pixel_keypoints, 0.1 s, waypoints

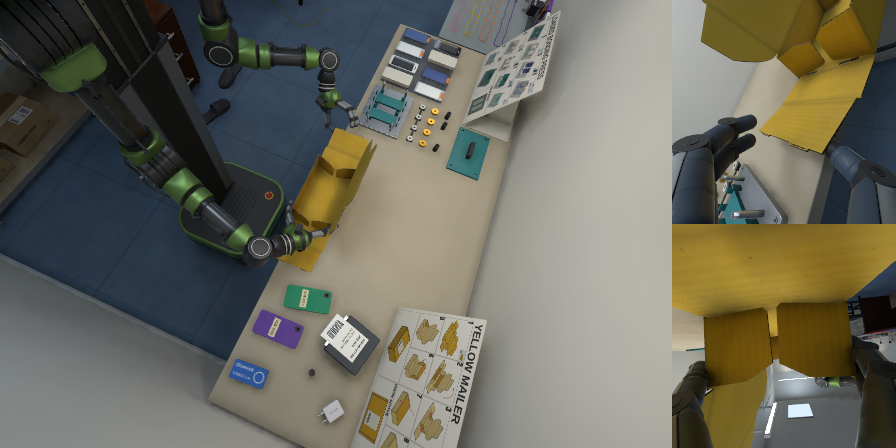R -80 -30 1058, 32 -61 73, -91 -40 7, 126, tips 0 -88 138, 12 72 146, -12 75 145. L 33 -345 1178, 48 87 10, -68 30 67, 60, tips 0 40 145, 12 -37 146, -12 -38 146. Base. Camera 1887, 8 -36 -93

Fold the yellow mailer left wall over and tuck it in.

R459520501495498501454471501t500511505i500490503m500492503 L493306473502360461517344478t500499500i500500500m500500500 B500500501
